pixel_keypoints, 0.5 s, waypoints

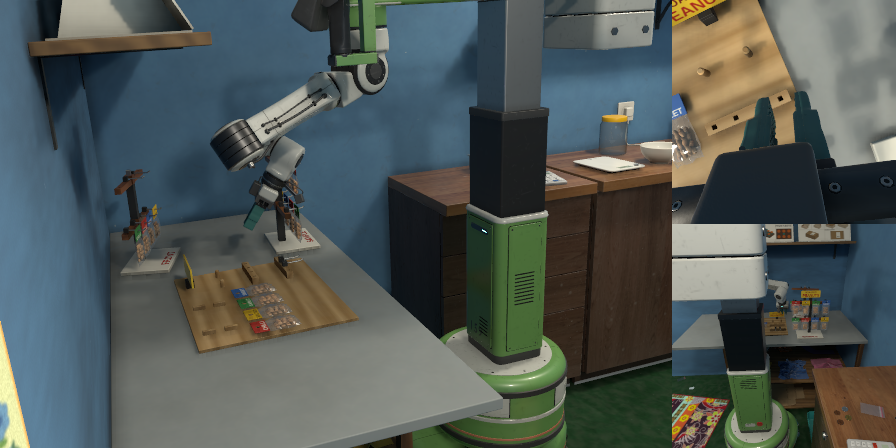R -241 -2 1833, -50 84 21, -11 -30 95, 20. Base. Camera 1459, -6 -96 -29

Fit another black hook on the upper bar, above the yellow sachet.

R469473493455536487452530487 B500500500
